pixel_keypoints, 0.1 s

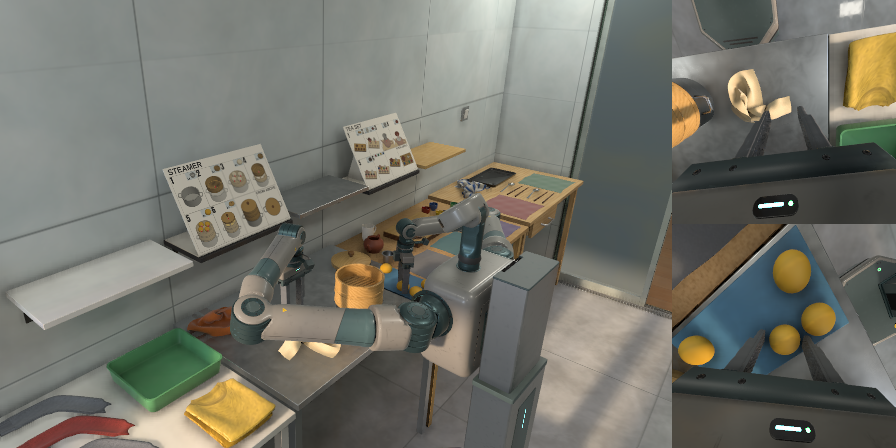R 277 256 2172, -1 92 40, 9 40 -91, 70. L -137 272 1682, -1 92 40, -63 30 -71, 50. Base. Camera 1126, 1 -92 -40

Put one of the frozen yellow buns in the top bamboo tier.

R567552499563583497567598502 L456576500 B500500500
